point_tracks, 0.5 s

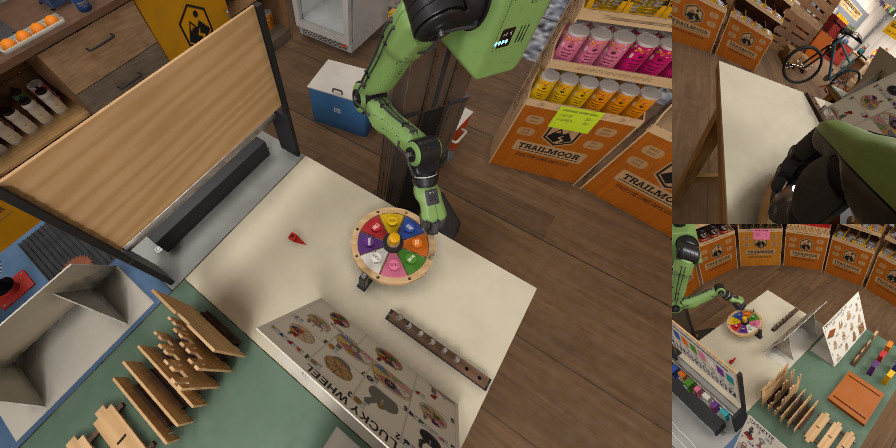R 265 -1 865, 3 50 87, 26 83 -49, 9, tips 15 35 124, 23 58 124, 7 61 125, -10 43 57. Base. Camera 849, -6 -46 -89
0: (437.9, 199.1, 0.761)
1: (424.9, 218.4, 0.872)
2: (429.0, 226.9, 0.858)
3: (0.015, 0.035, 0.124)
4: (0.023, 0.058, 0.124)
5: (0.007, 0.061, 0.125)
6: (-0.010, 0.043, 0.057)
base: (0.000, 0.000, 0.000)

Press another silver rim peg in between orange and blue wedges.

0: (440.1, 193.4, 0.754)
1: (425.7, 216.5, 0.861)
2: (430.8, 224.4, 0.845)
3: (0.015, 0.036, 0.124)
5: (0.007, 0.060, 0.125)
